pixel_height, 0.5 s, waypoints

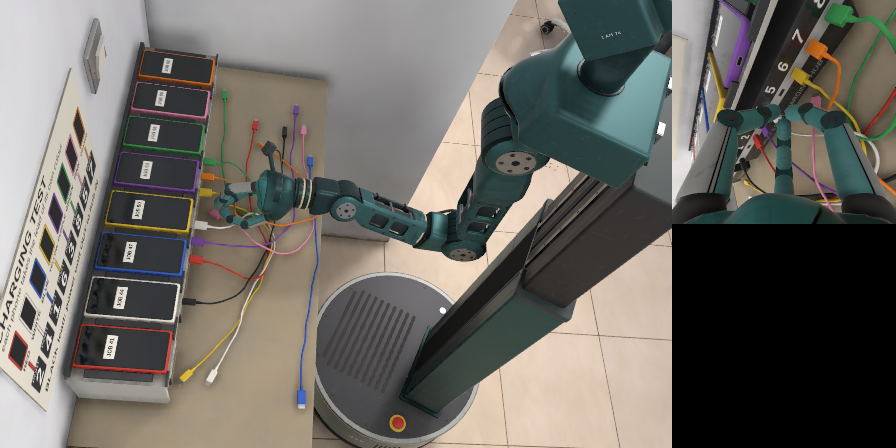R -34 1143 647, -84 55 2, 55 84 -2, 8, tips 0 -14 151, 10 5 151, -10 6 151. Base. Camera 1228, 15 87 47, 99 -17 0

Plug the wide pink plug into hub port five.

R228211082501513515508t500498501i504502502m496502502 B500500500
